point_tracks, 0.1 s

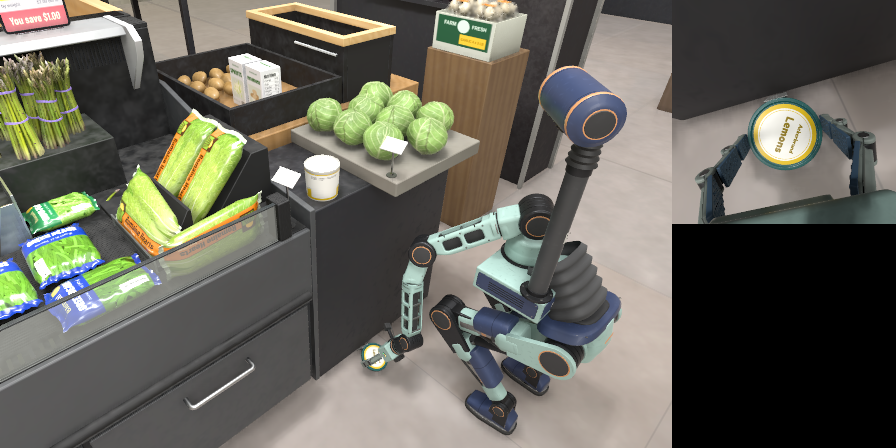R 159 535 1901, -39 42 82, 74 -38 55, 115. Camera 1584, 0 -81 -58
0: (388.3, 348.6, 1.802)
1: (362.2, 363.6, 1.864)
2: (385.4, 345.8, 1.938)

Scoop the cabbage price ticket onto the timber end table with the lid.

0: (387.5, 348.4, 1.803)
1: (362.9, 363.1, 1.868)
2: (384.4, 346.5, 1.936)
